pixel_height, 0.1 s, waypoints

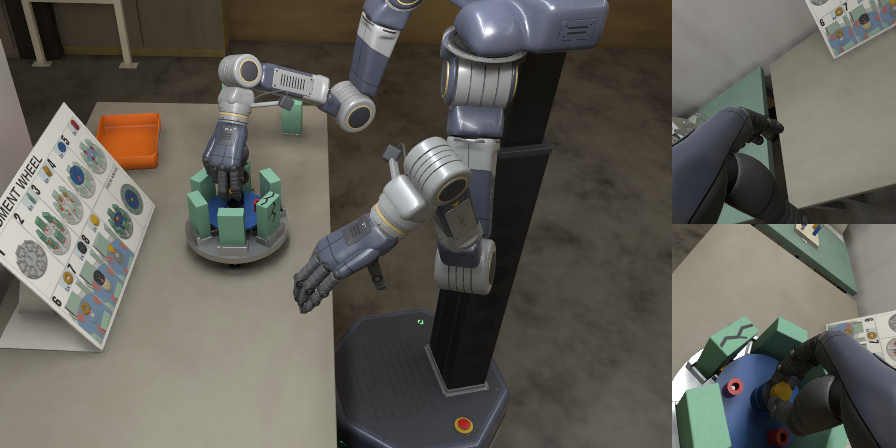R -174 850 1109, 1 100 0, -21 0 -98, 12, tips 16 35 123, 24 60 124, 5 64 124, -9 40 58, -21 39 53. L 33 713 704, 0 100 0, 98 0 22, 96, tips 15 12 123, 21 -106 124, 4 -106 125, -13 -107 122, -28 -104 102. Base. Camera 987, 2 64 77, 100 -4 0

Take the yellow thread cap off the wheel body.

R234188140500500501488t502524490i498490496m500491496r500501499l500502499 L341287274500500500500 B500500500
